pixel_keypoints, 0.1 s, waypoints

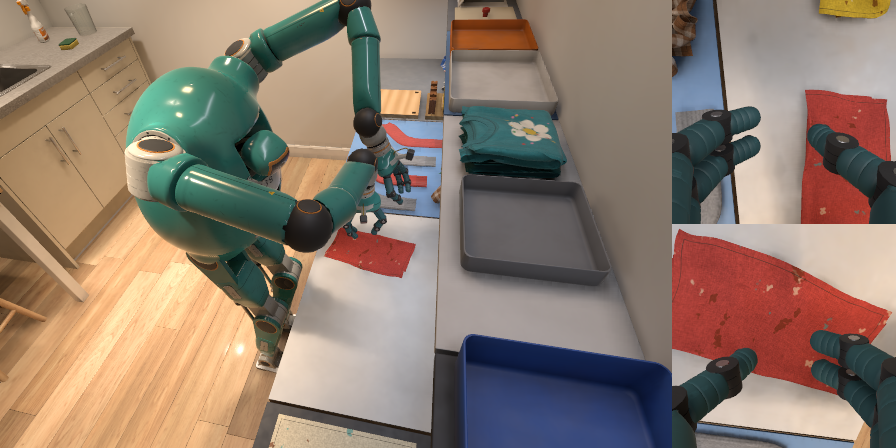R 81 19 1063, 7 70 71, -100 6 5, 37, tips 0 -28 146, 12 26 147, -12 27 147. L 187 -86 1066, 46 72 52, -37 68 -63, 32, tips 0 25 146, 12 -24 146, -12 -24 147. Base. Camera 877, -7 -70 -71

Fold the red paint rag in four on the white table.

R529472526538518520522516527t500499500i500500500m500500500 L548403501562460503566446498t500500500i500499500m500500500 B500500500
